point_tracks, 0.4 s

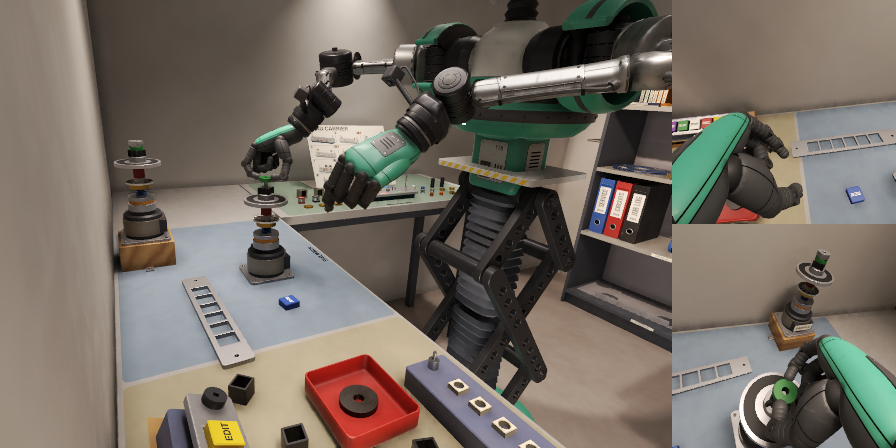R -155 -90 873, -12 99 -3, -98 -11 19, 13, tips 18 27 107, 18 65 108, 6 44 66, -10 41 59, -21 41 53. L 10 -34 620, -37 70 60, 73 -17 66, 19, tips 15 -23 124, 15 -71 126, 6 -43 74, -10 -41 66, -21 -39 59. Base. Camera 408, 5 -95 -31
0: (270.5, 127.1, 0.877)
1: (270.9, 182.2, 0.870)
2: (256.8, 180.8, 0.876)
3: (0.018, 0.027, 0.107)
4: (0.018, 0.065, 0.108)
5: (0.006, 0.044, 0.066)
6: (-0.010, 0.041, 0.059)
7: (-0.021, 0.041, 0.053)
10: (375.0, 136.2, 0.548)
11: (350.2, 199.4, 0.633)
12: (331.9, 202.9, 0.607)
13: (0.015, -0.023, 0.124)
14: (0.015, -0.071, 0.126)
15: (0.006, -0.043, 0.074)
16: (-0.010, -0.041, 0.066)
17: (-0.021, -0.039, 0.059)
base: (0.000, 0.000, 0.000)

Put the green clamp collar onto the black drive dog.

0: (270.6, 128.7, 0.878)
1: (270.3, 183.7, 0.871)
2: (257.5, 182.5, 0.877)
3: (0.017, 0.029, 0.105)
4: (0.018, 0.060, 0.106)
7: (-0.021, 0.042, 0.053)
10: (374.9, 136.1, 0.547)
11: (349.9, 199.3, 0.632)
12: (331.8, 202.8, 0.607)
13: (0.015, -0.022, 0.124)
14: (0.015, -0.069, 0.125)
16: (-0.010, -0.041, 0.065)
